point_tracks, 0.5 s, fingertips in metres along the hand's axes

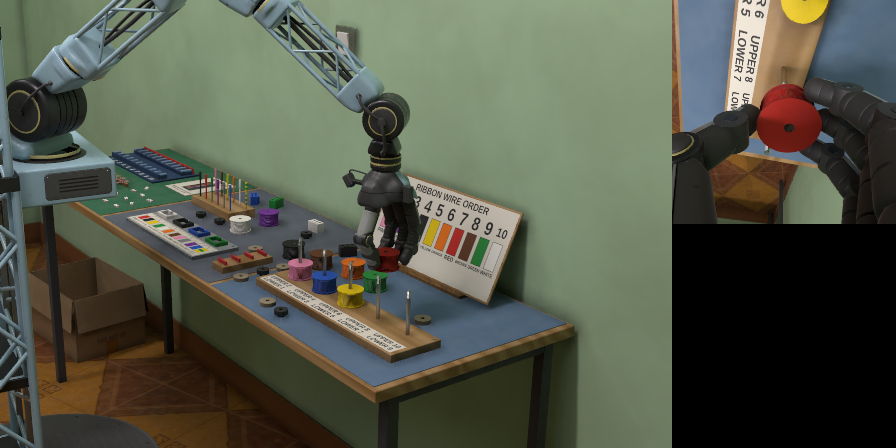R 96 60 1969, 0 95 31, 68 -23 69, 47, tips 0 -32 175, 30 26 176, 0 38 179, -30 26 177. Base. Camera 821, 1 -95 -31
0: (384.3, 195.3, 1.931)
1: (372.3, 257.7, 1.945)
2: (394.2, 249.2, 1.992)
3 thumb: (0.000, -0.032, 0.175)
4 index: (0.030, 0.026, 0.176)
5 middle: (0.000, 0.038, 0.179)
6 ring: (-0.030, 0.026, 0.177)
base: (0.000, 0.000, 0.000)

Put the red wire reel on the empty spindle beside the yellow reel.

0: (377.4, 205.8, 1.944)
1: (368.3, 266.5, 1.965)
2: (385.1, 259.7, 2.000)
3 thumb: (0.000, -0.022, 0.173)
4 index: (0.030, 0.025, 0.176)
5 middle: (0.000, 0.023, 0.176)
6 ring: (-0.030, 0.025, 0.176)
